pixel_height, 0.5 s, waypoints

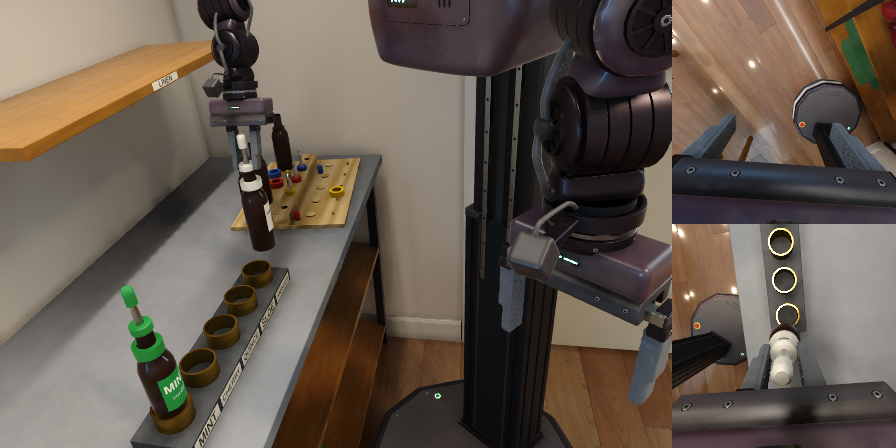R -213 361 910, -6 97 -23, -97 0 24, 29. L 171 340 339, 0 100 0, -61 0 79, 110. Base. Camera 637, -6 49 87, 99 11 0

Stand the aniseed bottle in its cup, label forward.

R234175269500535501471 L569348296 B500500500
